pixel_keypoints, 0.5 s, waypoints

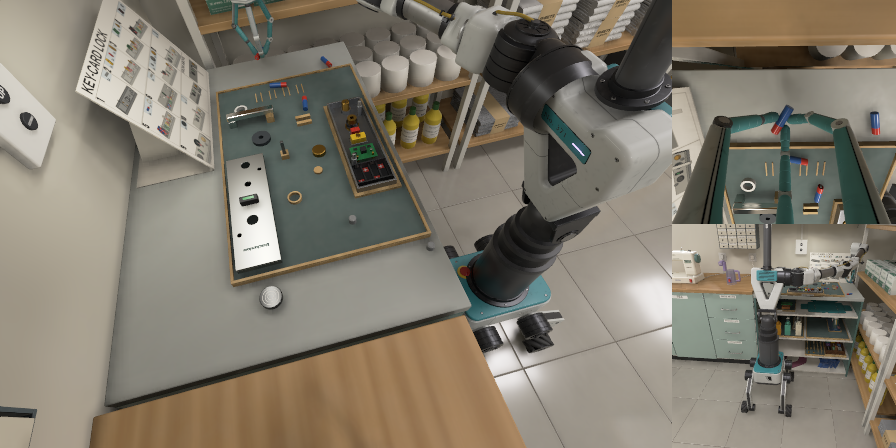R -223 -510 986, 7 53 84, 96 21 -21, 13, tips 0 -15 200, 9 7 198, -9 7 198. Base. Camera 1466, -7 -53 -84

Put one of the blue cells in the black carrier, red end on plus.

R426169388433242398441243402t500507498i498496499m502496499 B500500500
